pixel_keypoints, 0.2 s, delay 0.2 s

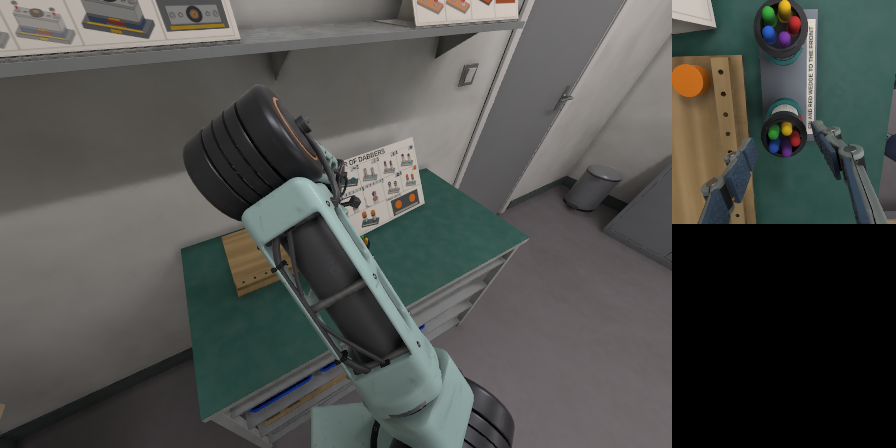R -23 84 766, -2 72 70, 67 52 -53, 69. Base. Camera 735, 0 -72 -69

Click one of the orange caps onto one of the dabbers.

R490477494481512489500532500
